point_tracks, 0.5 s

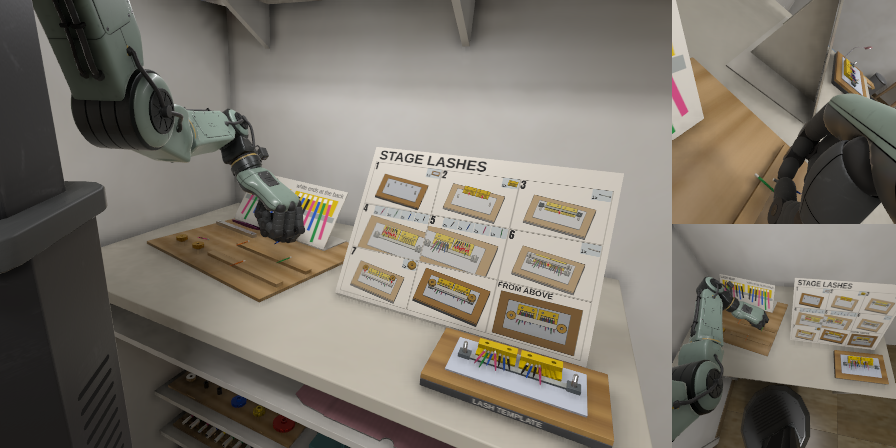R -122 41 906, -4 95 30, 85 19 -50, 0, tips 22 48 129, 25 64 130, 8 53 80, -13 50 71. Base. Camera 384, 3 -95 -32
0: (278.3, 187.7, 0.869)
1: (274.8, 241.2, 0.911)
2: (282.1, 243.2, 0.901)
3: (0.022, 0.048, 0.129)
4: (0.025, 0.064, 0.130)
5: (0.008, 0.053, 0.080)
6: (-0.013, 0.050, 0.071)
base: (0.000, 0.000, 0.000)

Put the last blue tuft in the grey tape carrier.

0: (324.8, 197.2, 0.778)
1: (320.5, 257.6, 0.814)
2: (329.5, 259.5, 0.804)
3: (0.023, 0.050, 0.127)
4: (0.026, 0.062, 0.129)
